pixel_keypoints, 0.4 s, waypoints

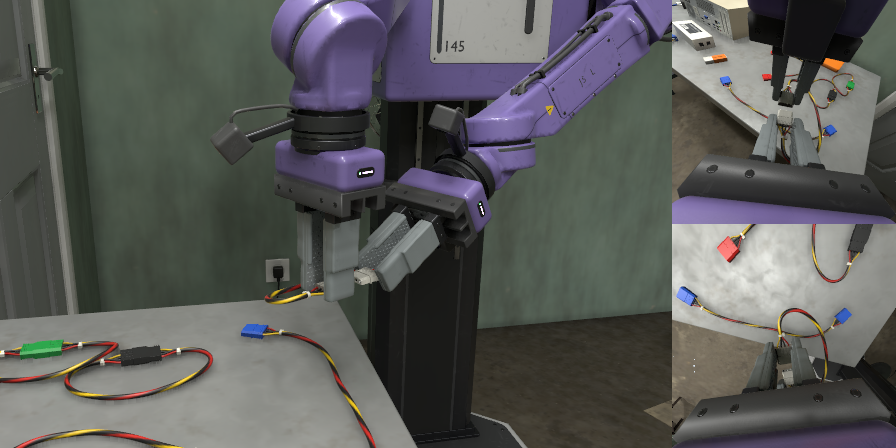R -8 51 595, -1 96 29, -64 -23 74, 23. L 40 43 637, -66 64 -41, -66 -22 72, 22. Camera 1115, 1 -96 -28

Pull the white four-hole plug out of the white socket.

R454417486457620497454608476 L610468503532578491546587516
